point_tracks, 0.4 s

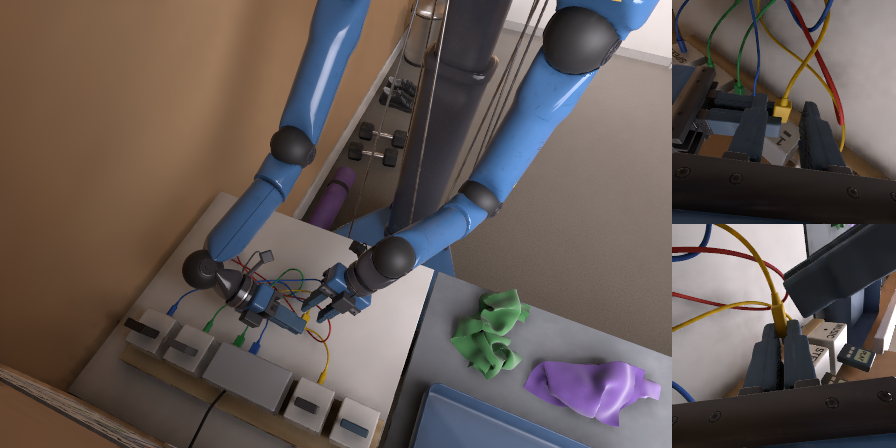R -81 210 835, 76 56 34, 55 -28 -78, 9. L -44 179 841, -66 54 52, 73 61 30, 32. Base. Camera 1656, 3 -57 -82
0: (247.9, 295.7, 0.795)
1: (292.8, 325.2, 0.846)
2: (299.4, 324.0, 0.824)
10: (353.6, 282.4, 0.779)
11: (323.3, 315.7, 0.849)
12: (304.6, 302.0, 0.833)
base: (0.000, 0.000, 0.000)

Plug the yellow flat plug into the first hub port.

0: (247.9, 295.7, 0.795)
1: (293.7, 325.0, 0.843)
2: (298.4, 324.2, 0.827)
10: (345.7, 287.3, 0.791)
11: (315.5, 319.0, 0.861)
12: (298.9, 307.0, 0.846)
